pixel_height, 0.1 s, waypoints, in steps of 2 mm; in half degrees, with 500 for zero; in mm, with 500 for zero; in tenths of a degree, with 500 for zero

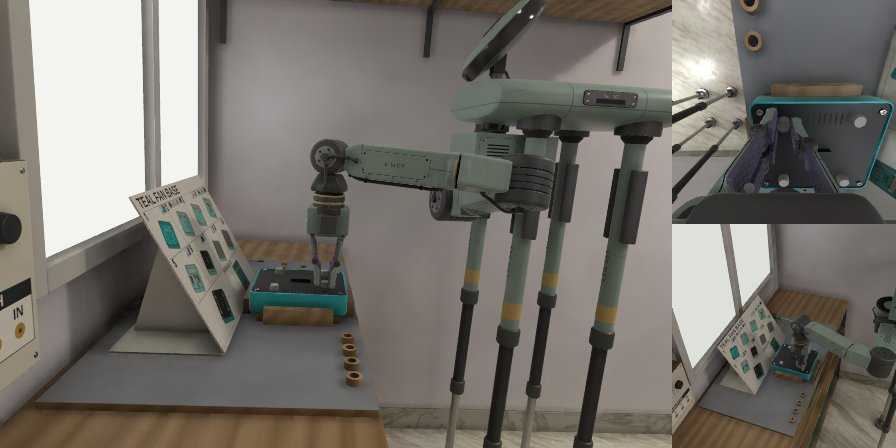R -7 281 891, 0 100 -1, -100 0 -3, 17. Base. Camera 1144, 1 19 98, 100 -6 0

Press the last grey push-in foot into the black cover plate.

R324278429500500500492 B500500500
